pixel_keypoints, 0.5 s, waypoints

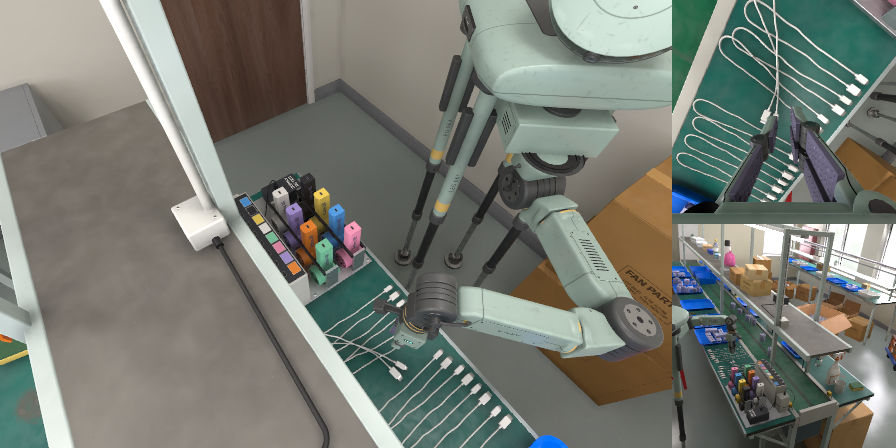R 142 256 788, -10 54 84, 37 -76 53, 16. Base. Camera 928, 0 -57 -82

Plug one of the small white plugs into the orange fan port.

R585685559571714552576698546 B500500500
